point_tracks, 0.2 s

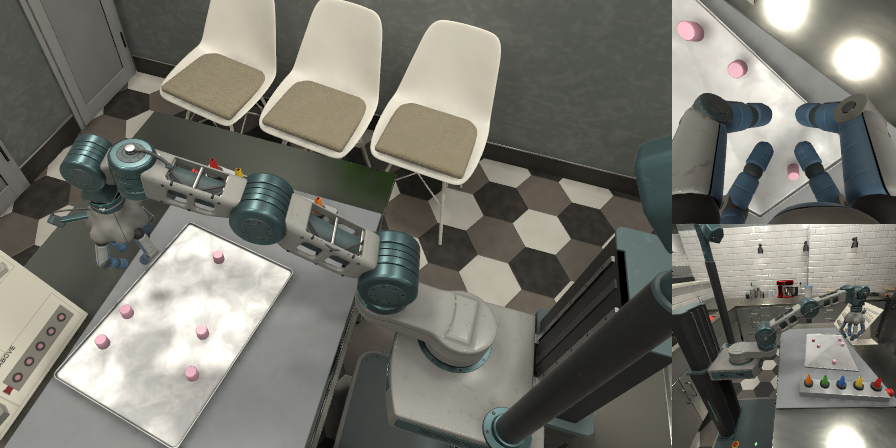R -419 56 1002, -7 60 80, 47 -69 56, 39, tips 0 -29 157, 29 0 157, 0 29 157, -29 0 157. Base. Camera 993, 5 -60 -79
0: (114.3, 214.6, 0.907)
1: (121.1, 260.9, 0.986)
2: (141.4, 240.2, 1.019)
3: (0.000, -0.029, 0.157)
4: (0.029, 0.000, 0.157)
5: (0.000, 0.029, 0.157)
6: (-0.029, 0.000, 0.157)
base: (0.000, 0.000, 0.000)

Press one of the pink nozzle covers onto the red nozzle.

0: (96.7, 239.4, 0.872)
1: (105.3, 286.6, 0.949)
2: (120.8, 262.0, 0.985)
5: (0.000, 0.029, 0.158)
base: (0.000, 0.000, -0.001)
